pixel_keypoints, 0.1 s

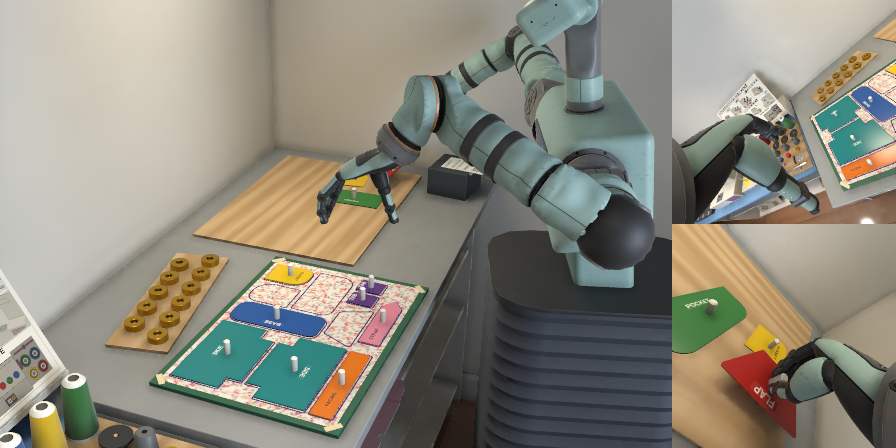R 142 -167 2188, 0 90 45, -91 -18 37, 5, tips 13 31 105, 20 50 105, 5 48 106. L 34 -12 1179, 0 90 44, 99 5 -10, 81, tips 13 10 103, 18 -89 104, 3 -90 105. Base. Camera 885, 0 -90 -44

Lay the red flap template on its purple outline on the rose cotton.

R552344480553409481547406480t500505499i499499500m500497498 L523370499556489500488484500 B500500500
